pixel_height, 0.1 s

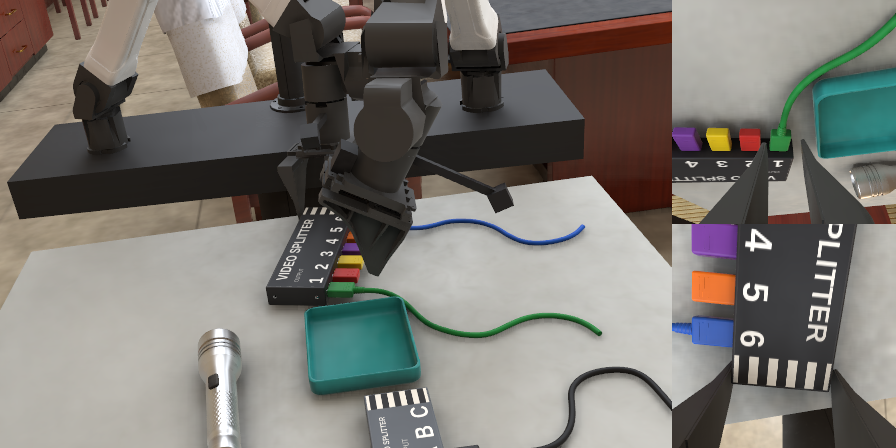R -67 491 968, -3 99 -15, -98 0 19, 75. L -7 460 776, -50 87 0, -1 0 -100, 26. Camera 513, -5 47 88, 99 11 0

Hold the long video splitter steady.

R329212020499500500500 L376259053
